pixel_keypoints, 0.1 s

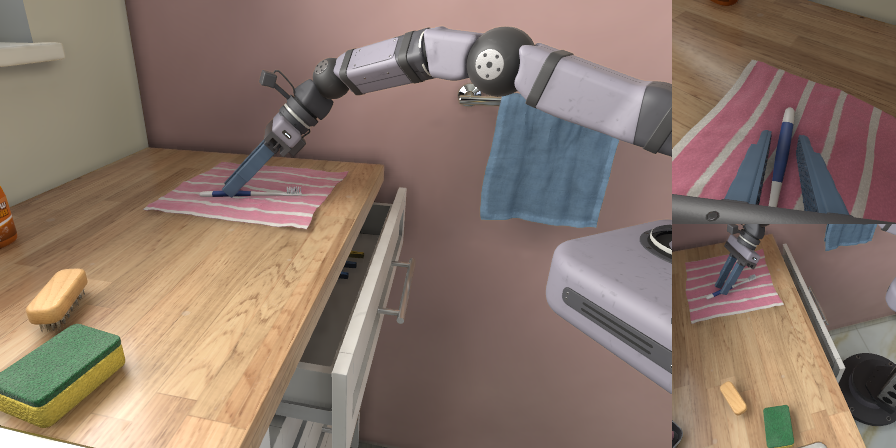R -198 -73 901, -70 69 19, -11 -36 93, 30. Camera 478, 0 -91 -41

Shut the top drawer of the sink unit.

R444356482400431482402420483
